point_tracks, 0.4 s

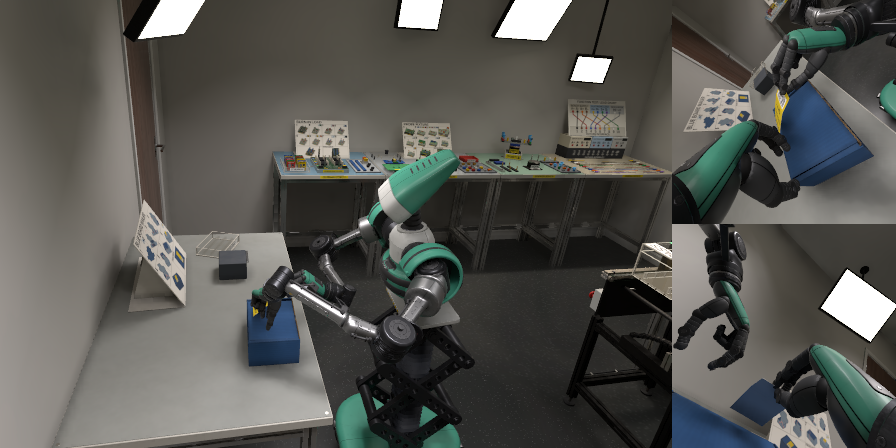R -172 217 1538, -95 30 -7, -24 -87 -43, 0, tips 15 40 123, 24 51 125, 6 51 125, -10 43 56, -22 41 51. L -205 285 1411, -23 91 35, 27 41 -87, 42, tips 15 -18 124, 24 -75 125, 6 -75 125, -10 -40 66, -22 -39 60. Base. Camera 1845, 7 -92 -40
0: (317.3, 278.8, 1.546)
1: (282.8, 292.6, 1.542)
2: (281.1, 287.6, 1.533)
3: (0.015, 0.040, 0.123)
4: (0.024, 0.051, 0.125)
5: (0.006, 0.051, 0.125)
6: (-0.010, 0.043, 0.056)
7: (-0.022, 0.041, 0.051)
10: (273.4, 284.1, 1.368)
11: (267.6, 325.2, 1.384)
12: (264.7, 313.0, 1.438)
13: (0.015, -0.018, 0.124)
14: (0.024, -0.075, 0.125)
15: (0.006, -0.075, 0.125)
16: (-0.010, -0.040, 0.066)
17: (-0.022, -0.039, 0.060)
base: (0.000, 0.000, 0.000)

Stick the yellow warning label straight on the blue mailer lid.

0: (318.3, 280.5, 1.546)
1: (283.8, 294.1, 1.542)
2: (282.0, 289.2, 1.533)
3: (0.013, 0.050, 0.120)
4: (0.022, 0.044, 0.122)
5: (0.006, 0.047, 0.123)
6: (-0.011, 0.042, 0.056)
7: (-0.021, 0.040, 0.052)
10: (273.3, 284.2, 1.368)
11: (267.6, 325.2, 1.384)
12: (264.7, 313.0, 1.438)
13: (0.015, -0.019, 0.124)
16: (-0.010, -0.040, 0.067)
17: (-0.021, -0.039, 0.059)
